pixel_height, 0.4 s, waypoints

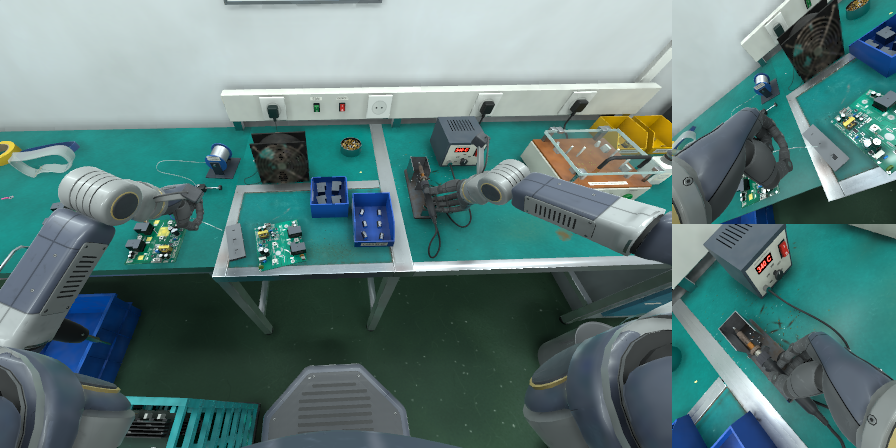R 264 548 491, -67 65 35, 73 52 44, 6, tips 27 38 124, 21 63 126, 2 56 127, -12 50 120, -27 54 109. L -313 487 353, 5 100 -3, 10 -4 -99, 0, tips 18 -40 107, 19 -50 108, 7 -45 64, -10 -42 57, -22 -41 52. Base. Head -2 54. Camera 606, 0 81 58, 100 0 0

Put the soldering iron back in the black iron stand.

R429195053500500500505t500497500i500503500m500504500r500504500l500503500 L199221119500500500501t501495498i501504497m500500500r500501500l500500500 B500500500
